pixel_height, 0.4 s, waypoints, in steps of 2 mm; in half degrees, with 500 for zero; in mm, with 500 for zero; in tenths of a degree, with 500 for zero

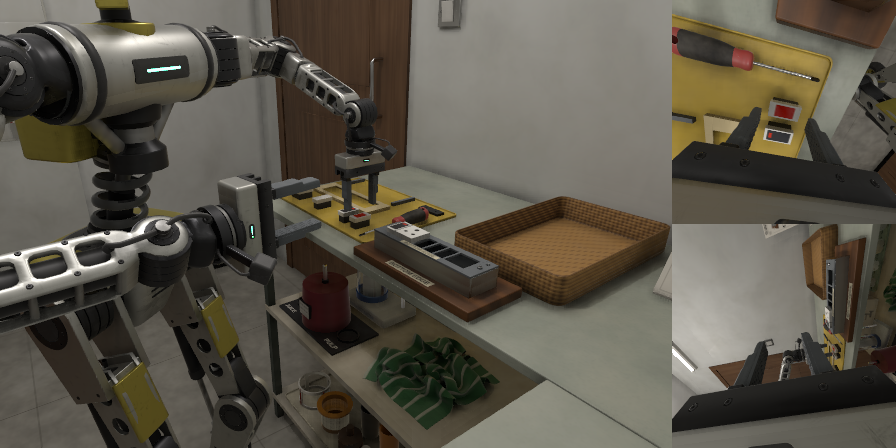R -40 217 608, 74 0 67, 0 100 0, 48. L 51 379 1078, 0 100 0, -83 0 -56, 62. Base. Camera 1246, -1 37 93, 100 2 0

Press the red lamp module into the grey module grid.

R309204515501500500500 L359213419500500500500 B500500500
